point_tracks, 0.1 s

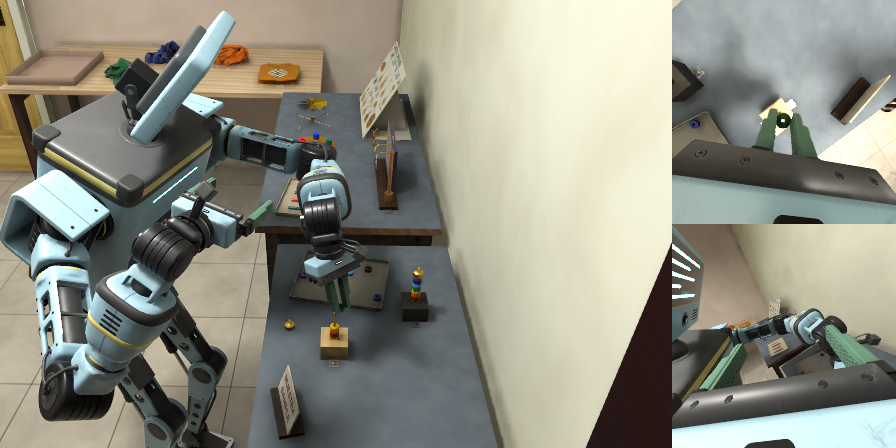R -177 -50 1052, 41 -45 79, 90 36 -26, 110. L 10 175 1268, 18 92 34, -77 35 -53, 20. Base. Camera 1014, 1 -83 -56
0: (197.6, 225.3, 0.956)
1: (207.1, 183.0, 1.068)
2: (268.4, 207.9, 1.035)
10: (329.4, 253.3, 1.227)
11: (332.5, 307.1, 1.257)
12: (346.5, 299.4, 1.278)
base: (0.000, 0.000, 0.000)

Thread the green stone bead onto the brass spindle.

0: (197.6, 224.9, 0.957)
1: (207.0, 182.7, 1.069)
2: (268.4, 207.5, 1.035)
10: (330.3, 254.8, 1.227)
11: (337.0, 306.8, 1.261)
12: (344.1, 302.9, 1.272)
